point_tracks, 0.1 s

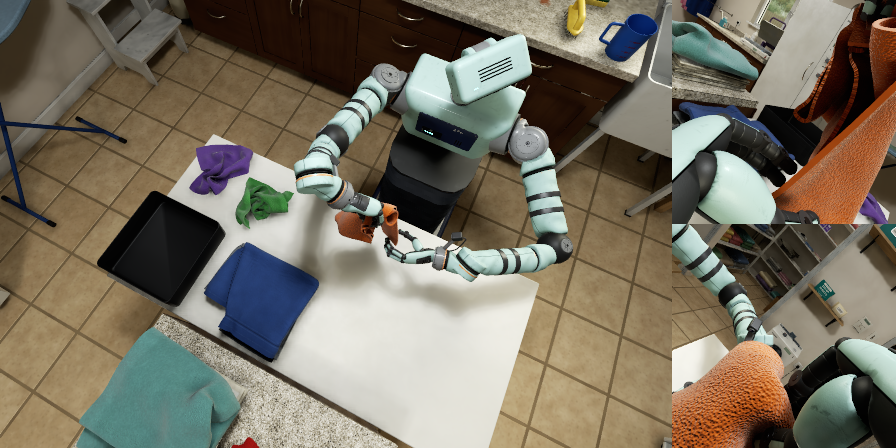R 87 -9 892, 22 44 87, 92 22 -34, 6, tips 11 21 104, 18 39 104, 3 40 106. L 161 36 1039, -58 -65 49, 81 -55 23, 31, tips 12 -17 104, 18 -62 105, 3 -61 105. Base. Camera 2014, 1 -37 -93
0: (364.4, 193.1, 0.788)
1: (366.8, 217.9, 0.897)
2: (377.3, 220.3, 0.888)
3: (0.011, 0.021, 0.104)
4: (0.018, 0.039, 0.104)
5: (0.003, 0.040, 0.106)
10: (424.3, 267.3, 0.980)
11: (401.1, 231.1, 1.045)
12: (386.6, 241.5, 1.033)
13: (0.012, -0.017, 0.104)
14: (0.018, -0.062, 0.105)
15: (0.003, -0.061, 0.105)
base: (0.000, 0.000, 0.000)

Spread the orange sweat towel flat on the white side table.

0: (364.5, 193.1, 0.787)
1: (368.1, 218.1, 0.895)
2: (376.2, 219.9, 0.889)
3: (0.018, 0.062, 0.084)
4: (0.013, 0.014, 0.088)
5: (0.005, 0.025, 0.097)
10: (421.7, 263.7, 0.988)
11: (398.9, 228.0, 1.053)
12: (384.3, 238.4, 1.041)
14: (0.018, -0.061, 0.105)
15: (0.003, -0.062, 0.106)
